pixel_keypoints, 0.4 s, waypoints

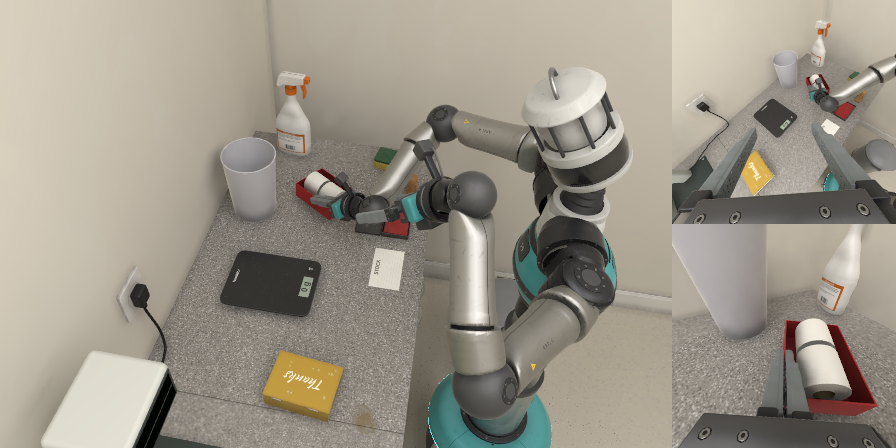R -53 -65 1569, -63 -14 76, 72 -48 51, 1. L 83 -27 1022, -48 6 88, 81 -36 47, 80. Camera 1152, 1 -69 -73

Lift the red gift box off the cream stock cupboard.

R515432461479432458482430457 L587467500
